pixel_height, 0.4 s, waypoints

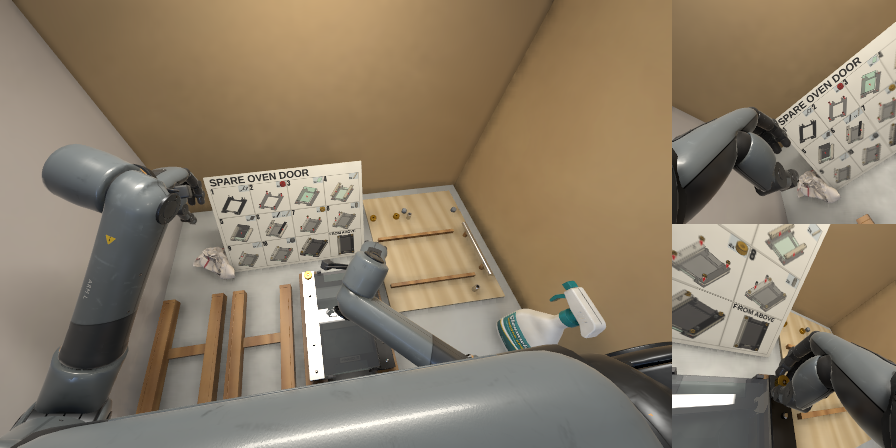R 84 661 315, 1 100 0, 37 -1 93, 14, tips 17 32 124, 25 61 125, 6 62 125, -14 43 56. L -303 426 338, 0 100 0, 14 0 -99, 35, tips 17 -21 123, 26 -72 125, 6 -73 125, -13 -40 66. Base. Camera 710, 0 82 57, 100 0 0

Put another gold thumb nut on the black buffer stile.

R364265049500500500486t502509497i500494498m500495498r500500500 L193207284500500500499t500500500i500499499m500499500r500500500 B500500500
